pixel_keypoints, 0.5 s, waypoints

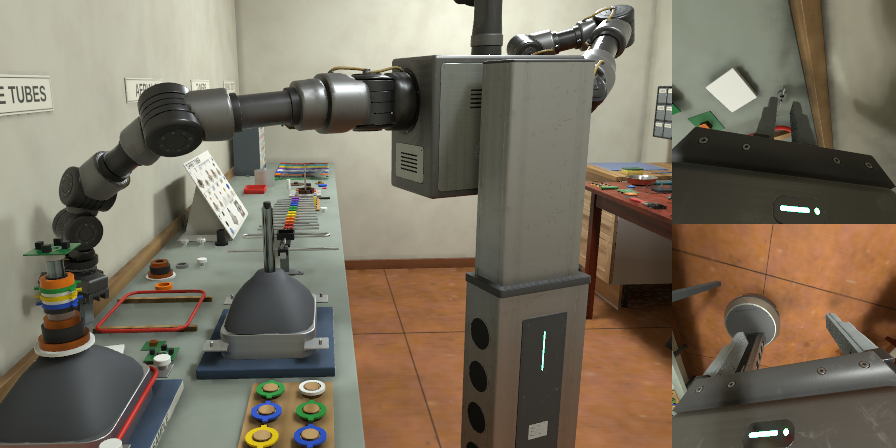R 519 -207 1731, 2 97 23, 88 -13 45, 110. L -510 207 1198, -9 96 28, -87 -21 45, 19. Base. Camera 516, -2 -97 -23

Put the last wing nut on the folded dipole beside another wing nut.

R679330500 L247591506242668506255678506 B500500500
